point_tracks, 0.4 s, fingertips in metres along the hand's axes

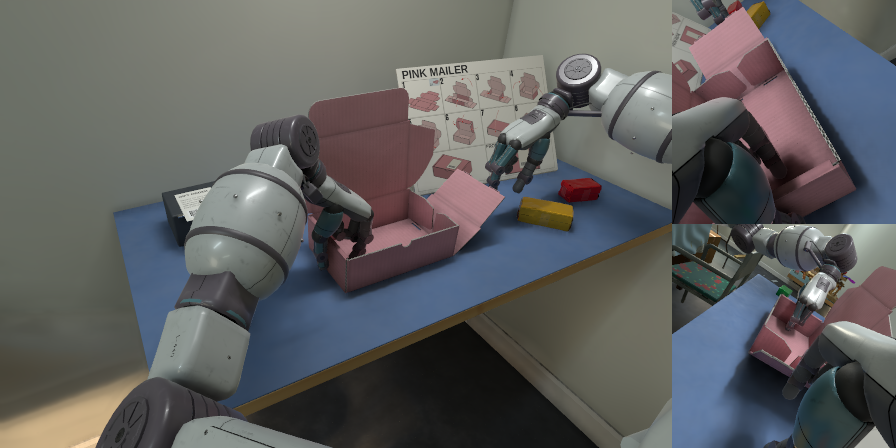R 360 -83 968, -19 87 45, -89 4 -46, 33, tips 21 20 153, 21 94 154, 9 54 93. L 8 62 856, -11 87 49, -86 16 -48, 26, tips 21 -24 153, 22 -88 153, 9 -55 82. Base. Camera 541, 0 -84 -54
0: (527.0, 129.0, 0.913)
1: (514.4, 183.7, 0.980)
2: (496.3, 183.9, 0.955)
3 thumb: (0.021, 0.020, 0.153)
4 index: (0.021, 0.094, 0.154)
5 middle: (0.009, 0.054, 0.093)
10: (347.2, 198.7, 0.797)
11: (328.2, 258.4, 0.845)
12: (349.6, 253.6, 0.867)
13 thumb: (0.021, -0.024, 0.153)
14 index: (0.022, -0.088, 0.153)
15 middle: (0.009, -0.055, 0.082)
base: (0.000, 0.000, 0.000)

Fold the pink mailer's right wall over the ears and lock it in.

0: (523.9, 128.7, 0.911)
1: (511.5, 183.6, 0.977)
2: (493.4, 183.8, 0.953)
3 thumb: (0.021, 0.022, 0.153)
10: (346.8, 204.2, 0.805)
11: (330.0, 262.4, 0.854)
12: (344.5, 259.5, 0.870)
13 thumb: (0.021, -0.032, 0.152)
14 index: (0.022, -0.085, 0.154)
15 middle: (0.009, -0.056, 0.080)
